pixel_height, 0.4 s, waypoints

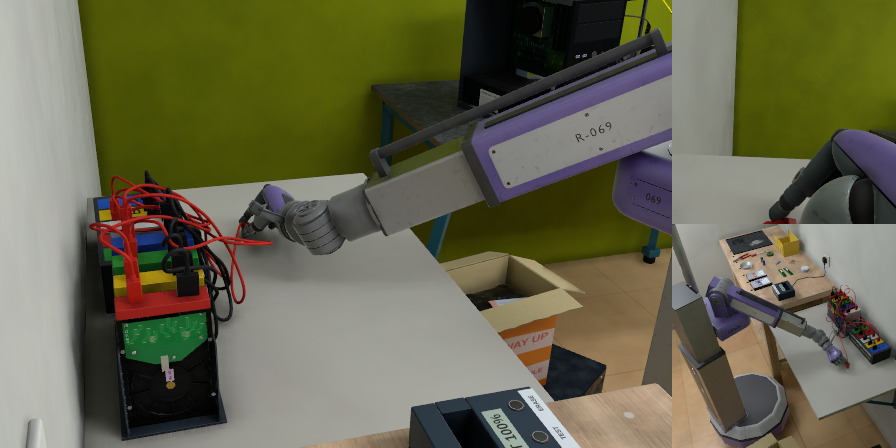R -147 580 1209, -65 67 37, 7 -43 90, 0, tips 6 40 124, 18 54 121, 6 34 72, -8 29 64, -17 31 57. Base. Camera 604, 1 43 90, 100 -2 0

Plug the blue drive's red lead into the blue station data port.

R244224023499500501501t506515496i501493498m501499503r499500502l501500502 B500500500
